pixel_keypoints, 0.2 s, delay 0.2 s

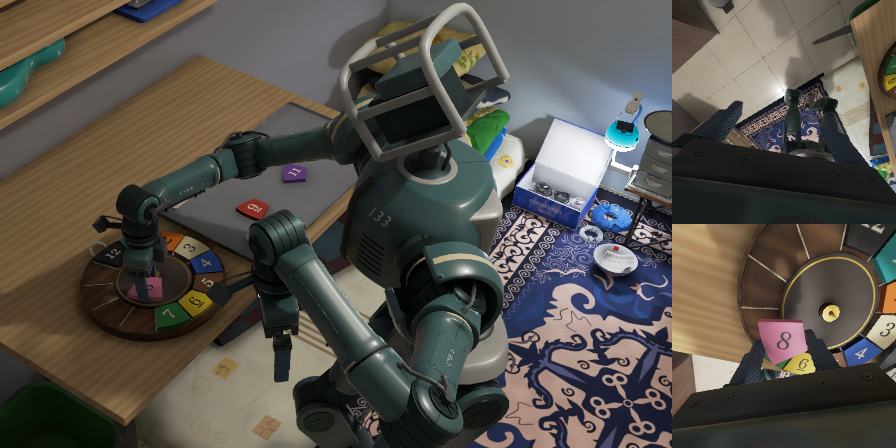R -379 119 1843, -5 75 66, 7 -66 75, 57. L -91 175 1356, -6 75 65, -21 -65 73, 110. Base. Camera 1412, 6 -75 -65

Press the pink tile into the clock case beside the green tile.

R298558497299641499308604495 L440589500 B500500500
